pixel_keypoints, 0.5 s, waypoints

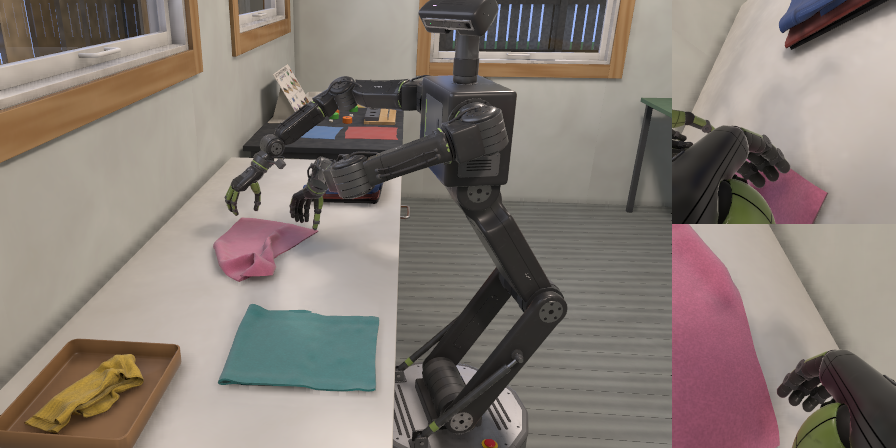R -292 -48 1942, -3 91 42, -86 19 -47, 54, tips 15 12 124, 21 81 126, 4 81 125, -13 82 122, -28 84 109. L -80 -6 1855, -8 94 34, 47 33 -82, 54, tips 15 -13 124, 21 -82 125, 4 -82 125, -13 -82 121, -27 -84 109. Base. Camera 1534, 0 -93 -38

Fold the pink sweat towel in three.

R409436505422483505398490504t500500500i500500500m500501500r500500501l500501500 L476450506478511505468500506t500500500i500500500m500500500r500500500l499500500 B500500500
